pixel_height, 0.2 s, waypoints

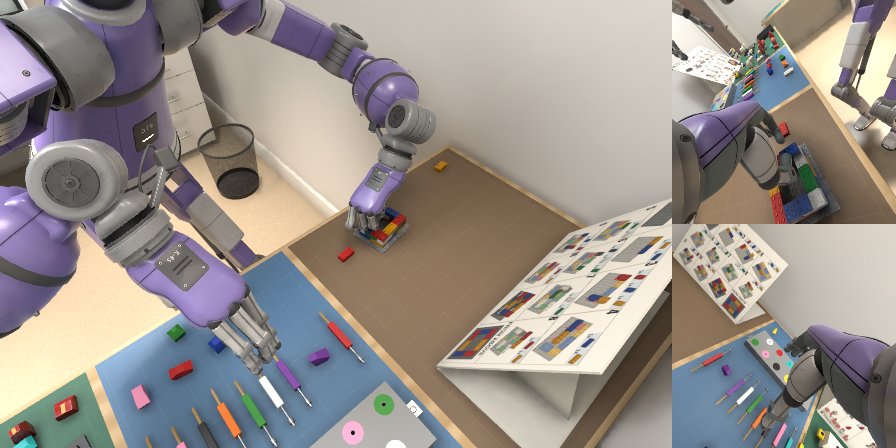R -140 430 231, 0 100 0, 85 0 -52, 96, tips 15 -12 123, 21 106 124, 4 106 125, -13 107 122. L 43 618 545, 3 100 -3, 68 0 73, 10, tips 18 -29 107, 18 -63 108, 7 -44 64, -10 -42 57. Base. Camera 655, -3 75 67, 100 4 0

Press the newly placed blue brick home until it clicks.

R230321225 L367224037500478501496t499497499i499502499m499501510r500502509 B500500500
